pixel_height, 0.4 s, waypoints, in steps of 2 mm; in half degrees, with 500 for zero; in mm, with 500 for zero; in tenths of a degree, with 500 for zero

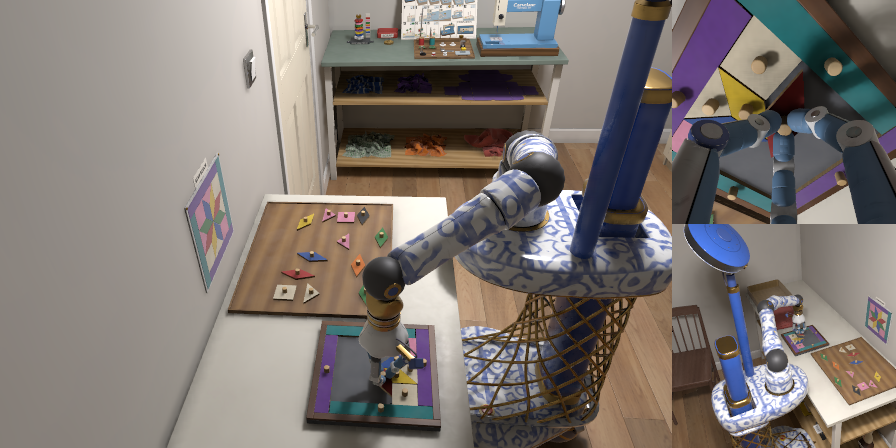R 54 860 679, 0 100 1, -100 0 -9, 7, tips 0 -11 146, 11 6 146, -10 5 146. Base. Camera 1717, -3 59 81, 100 5 0

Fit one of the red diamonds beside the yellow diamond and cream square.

R382373426500501500493t500507496i489494494m510495494 B500500500
